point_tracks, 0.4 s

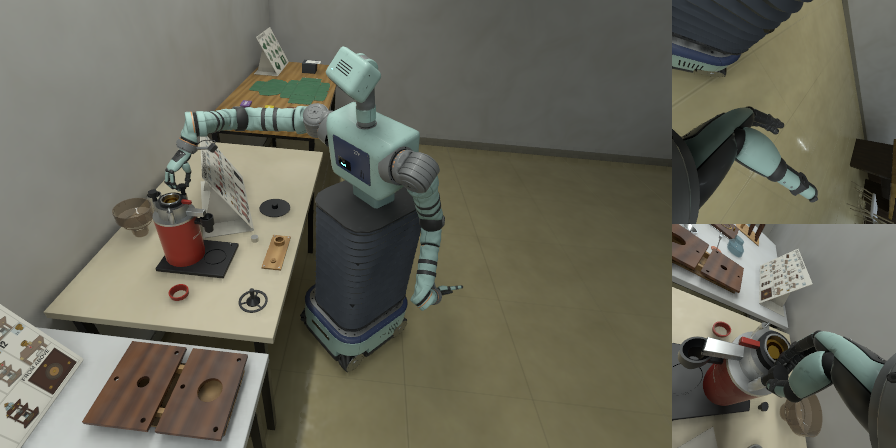R -497 -123 1150, -5 79 61, -65 44 -62, 18, tips 13 24 104, 18 54 105, 3 54 104. L 473 257 1415, 98 -15 16, 12 -28 -95, 81, tips 13 10 103, 18 -89 104, 3 -90 105. Base. Camera 1633, 5 -78 -62
0: (172.4, 150.9, 1.076)
1: (186.2, 182.7, 1.161)
2: (175.6, 187.1, 1.138)
3: (0.013, 0.024, 0.104)
4: (0.018, 0.054, 0.105)
5: (0.003, 0.054, 0.104)
10: (425.8, 293.0, 1.395)
11: (459.7, 286.1, 1.367)
12: (448.7, 288.9, 1.463)
13: (0.013, 0.010, 0.103)
14: (0.018, -0.089, 0.104)
15: (0.003, -0.090, 0.105)
base: (0.000, 0.000, 0.000)

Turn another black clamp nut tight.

0: (171.7, 151.0, 1.075)
1: (184.2, 183.9, 1.154)
2: (177.0, 185.7, 1.144)
3: (0.017, 0.059, 0.086)
4: (0.017, 0.030, 0.094)
5: (0.004, 0.042, 0.099)
10: (425.7, 293.0, 1.395)
11: (459.6, 286.1, 1.367)
12: (448.6, 288.9, 1.463)
